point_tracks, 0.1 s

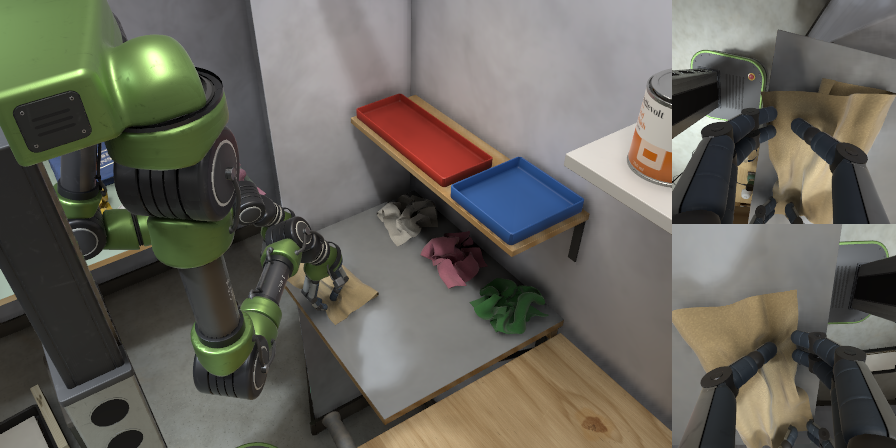R -20 171 1468, 7 76 64, -83 40 -39, 15, tips 0 -16 145, 12 16 147, -12 16 147. L -125 94 1571, 7 76 64, 81 -42 42, 15, tips 0 17 145, 12 -16 146, -12 -15 147. Base. Camera 1997, -7 -76 -64
0: (321.9, 259.5, 1.391)
1: (332.6, 294.3, 1.475)
2: (319.7, 301.2, 1.461)
3: (0.000, -0.016, 0.145)
4: (0.012, 0.016, 0.147)
5: (-0.012, 0.016, 0.147)
10: (277.9, 224.2, 1.493)
11: (290.0, 258.4, 1.578)
12: (278.0, 264.8, 1.563)
13: (0.000, 0.017, 0.145)
14: (0.012, -0.016, 0.146)
15: (-0.012, -0.015, 0.147)
base: (0.000, 0.000, 0.000)

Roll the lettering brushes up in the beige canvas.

0: (323.0, 261.1, 1.395)
1: (333.2, 295.9, 1.478)
2: (320.3, 302.7, 1.464)
3: (0.000, -0.017, 0.145)
4: (0.012, 0.016, 0.146)
5: (-0.012, 0.016, 0.146)
10: (278.4, 226.3, 1.496)
11: (290.2, 260.3, 1.581)
12: (278.1, 266.8, 1.566)
15: (-0.012, -0.016, 0.147)
